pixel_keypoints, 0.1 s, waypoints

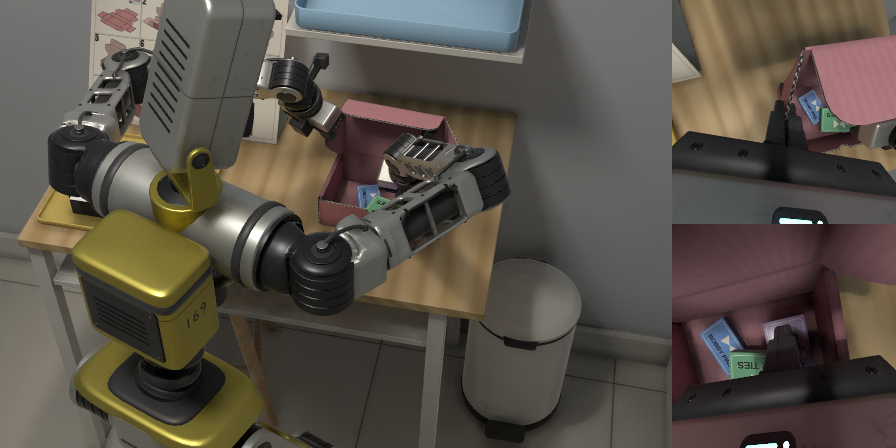R 148 -46 2056, 13 36 92, 96 20 -21, 0. L -15 -172 2015, 32 36 88, 77 44 -46, 2. Base. Camera 1457, -1 -71 -71

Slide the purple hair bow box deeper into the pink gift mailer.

R571421505568456505581460505 L470321501495367501488361500 B500500500
